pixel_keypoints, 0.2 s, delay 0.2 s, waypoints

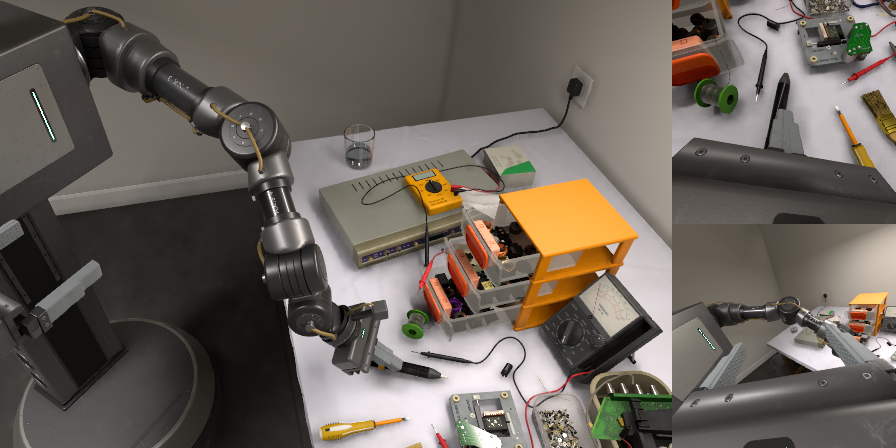R -318 32 607, 46 -57 68, 88 37 -29, 110. L 103 249 981, 70 56 45, -25 78 -57, 0. Camera 1649, -1 -72 -70

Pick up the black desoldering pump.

R125654500 L517632529557698514560685517
